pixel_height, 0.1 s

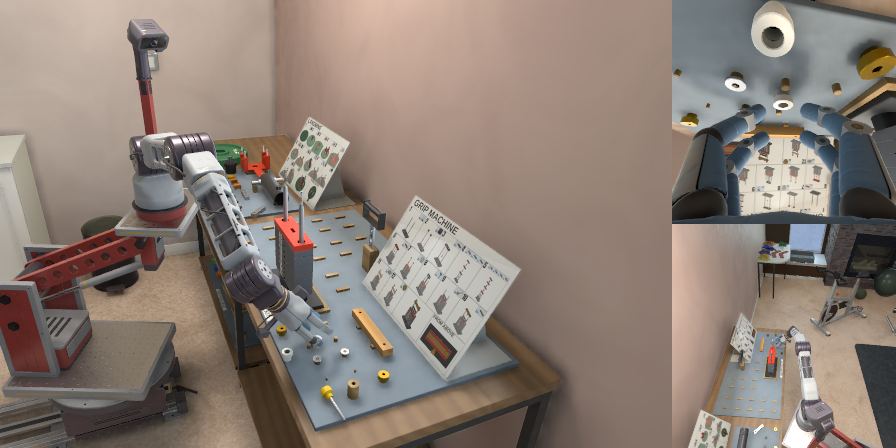R -19 733 917, 54 76 35, -55 0 84, 38, tips 18 -27 146, 18 26 146, -18 27 147, -18 -26 146. Base. Camera 798, 2 44 90, 100 -4 0

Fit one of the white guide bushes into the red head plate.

R319331052500500500501t500500501i500500500m500500501r500500500 B500500500
